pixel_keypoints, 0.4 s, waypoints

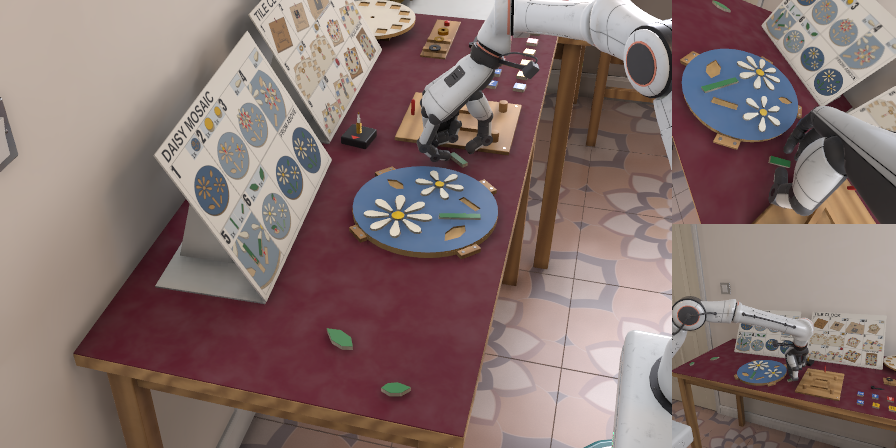R 238 -132 1733, 17 76 62, -96 28 -8, 15, tips 24 41 155, 24 93 156, 9 62 105, -14 57 93, -30 56 85. Base. Camera 969, -3 -79 -61

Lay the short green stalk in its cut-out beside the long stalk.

R615322501628397500613403501t500505500i500495500m500500500r500500500l500500499 B500500500
